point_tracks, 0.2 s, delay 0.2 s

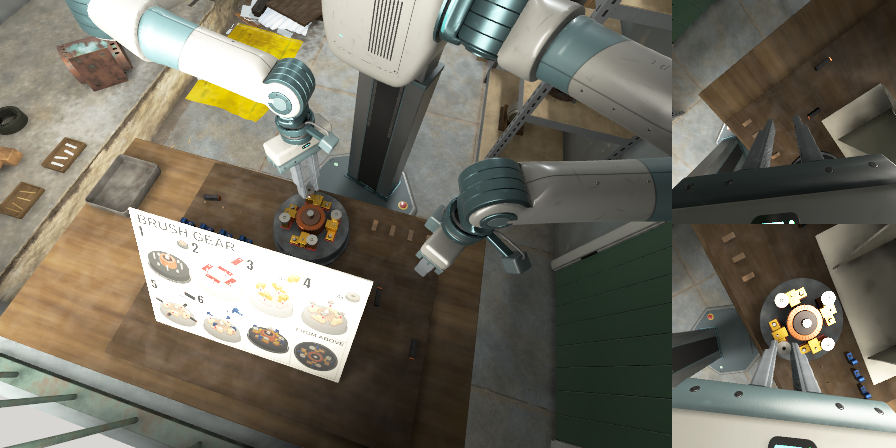R -63 -83 723, 5 52 85, -78 56 -29, 23. L 183 75 618, -4 43 90, -70 64 -33, 33. Base. Camera 746, 3 -43 -90
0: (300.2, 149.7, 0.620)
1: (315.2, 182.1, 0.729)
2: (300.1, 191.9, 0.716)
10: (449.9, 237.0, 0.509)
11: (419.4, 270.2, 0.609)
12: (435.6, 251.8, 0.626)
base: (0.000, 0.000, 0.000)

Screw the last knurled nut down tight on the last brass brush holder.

0: (299.0, 151.5, 0.623)
1: (310.4, 185.1, 0.730)
2: (304.4, 190.5, 0.723)
10: (450.1, 237.1, 0.509)
11: (419.6, 270.2, 0.609)
12: (435.8, 251.9, 0.626)
